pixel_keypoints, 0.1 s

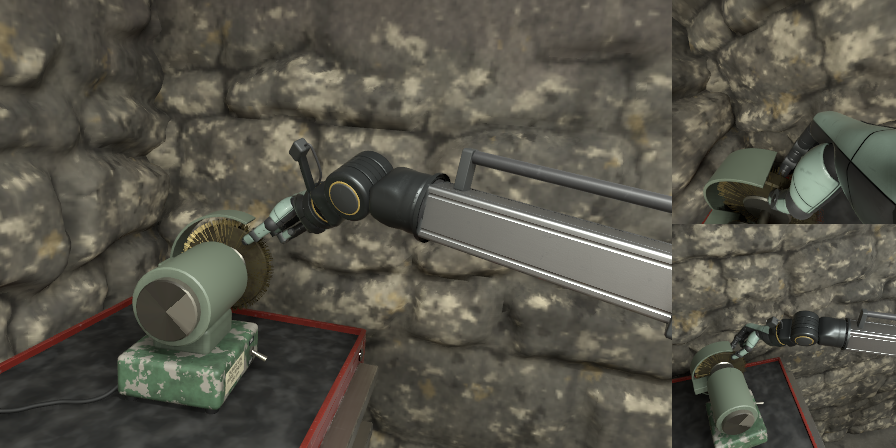R -128 18 797, -83 50 24, 16 -20 97, 8, tips 15 29 124, 15 61 125, 6 44 71, -10 40 62. Camera 1344, 7 -97 -21

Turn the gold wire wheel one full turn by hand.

R488472501422528506426524495t501514496i502486495m500500497r500500497
